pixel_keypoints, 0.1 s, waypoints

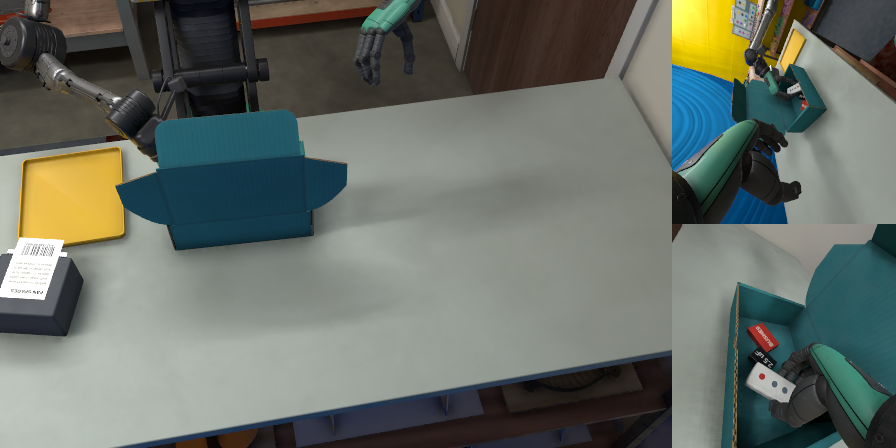R -225 -51 1303, 2 51 86, 90 36 -24, 35, tips 15 20 124, 21 69 126, 4 70 125, -12 70 122, -28 65 109. L 92 -263 1245, 19 89 41, 93 -29 20, 54, tips 15 -12 125, 21 -82 125, 4 -82 125, -13 -83 122, -28 -85 109. Base. Camera 1885, 1 -57 -82

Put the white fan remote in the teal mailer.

R366409514368461511387473514t500509499i499493498m499498499r501499500l500500500 L540167500571264501532279501t500500500i500500500m500501500r500499500l500500500 B500500500
